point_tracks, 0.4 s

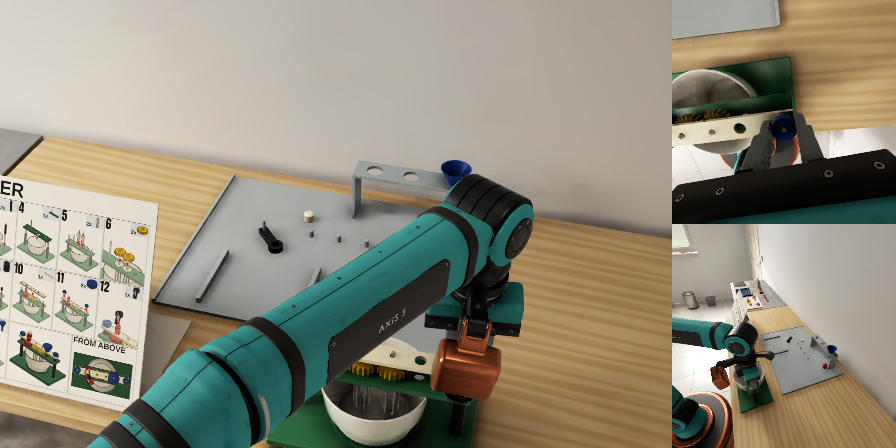R 163 171 1045, 0 78 63, 99 9 -12, 27. Base. Camera 1801, 0 -78 -62
0: (474.5, 289.4, 0.970)
1: (445.7, 357.3, 1.048)
2: (483.9, 361.4, 1.042)
base: (0.000, 0.000, 0.000)

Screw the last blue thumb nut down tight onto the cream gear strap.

0: (474.7, 289.4, 0.970)
1: (439.6, 355.7, 1.049)
2: (490.0, 363.2, 1.040)
